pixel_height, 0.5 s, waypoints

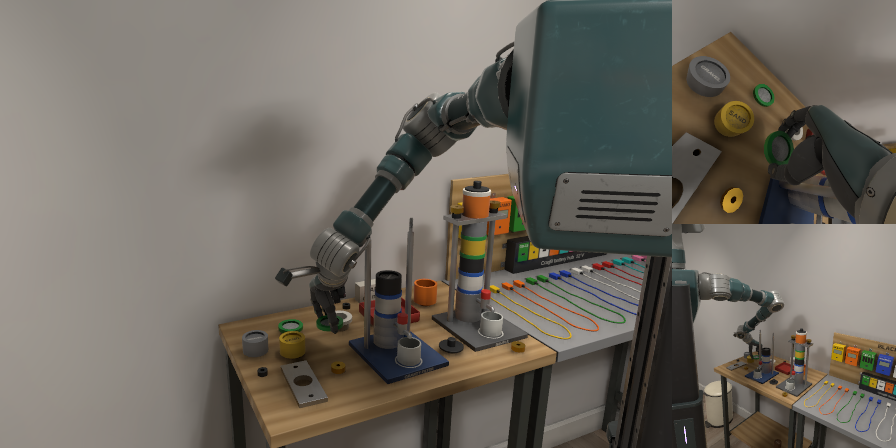R -19 520 1002, 17 98 6, -33 0 94, 51, tips 15 14 124, 24 79 125, 6 80 125, -9 41 58, -21 40 52. Base. Camera 595, 0 29 96, 100 1 0

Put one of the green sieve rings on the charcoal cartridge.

R324262200500500500485t501524495i498489499m500487497r499501499l500502498 B500500500
